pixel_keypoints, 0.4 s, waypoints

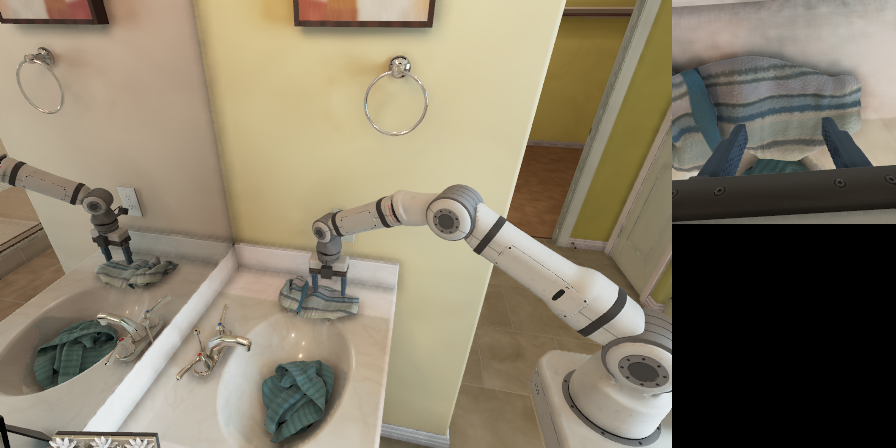R -20 204 1122, 1 86 50, 98 9 -17, 75. Camera 1694, 0 -86 -51

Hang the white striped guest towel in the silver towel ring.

R490562519477605519506610518
